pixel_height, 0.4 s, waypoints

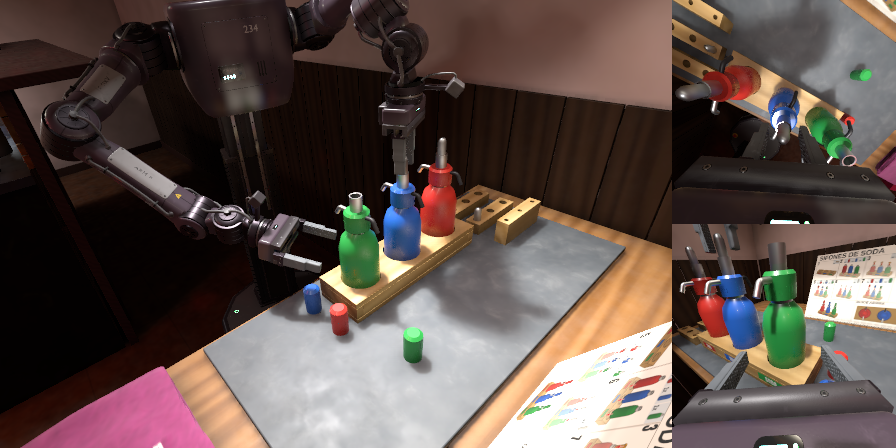R -65 464 645, 94 21 -26, -26 0 -97, 104. L 107 311 702, 0 100 0, -45 0 -89, 42. Base. Camera 585, -4 53 85, 100 8 0

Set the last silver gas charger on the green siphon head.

R323248122 L403156286500500501500 B500500500
